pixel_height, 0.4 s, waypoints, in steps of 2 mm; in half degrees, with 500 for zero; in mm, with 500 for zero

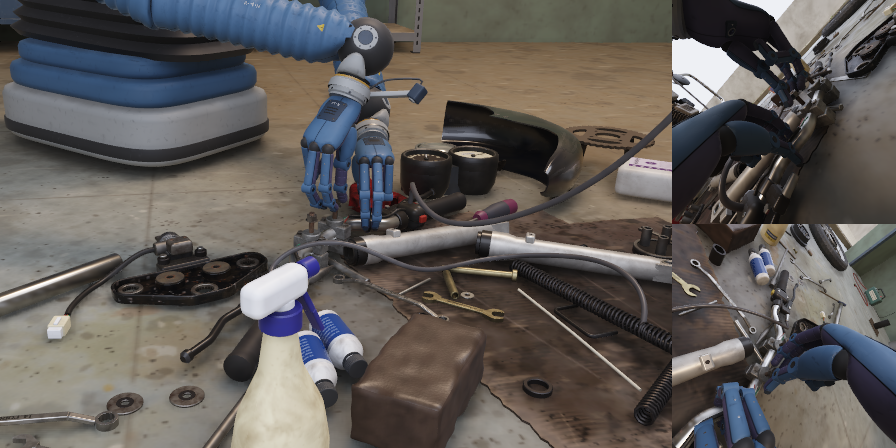R 9 351 1004, 3 99 11, -58 10 -81, 23, tips 14 22 144, 24 59 141, 6 60 141, -9 35 60. L 64 409 1053, 4 90 -44, -9 44 89, 19, tips 15 -26 145, 23 -62 143, 6 -58 143, -9 -36 58. Camera 442, 1 37 93, 100 -3 0

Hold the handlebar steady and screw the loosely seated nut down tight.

R334198045504389497503t501499500i500501500m500501501r500496510 L366222016500501500485t498475498i498522491m500510496r500501500
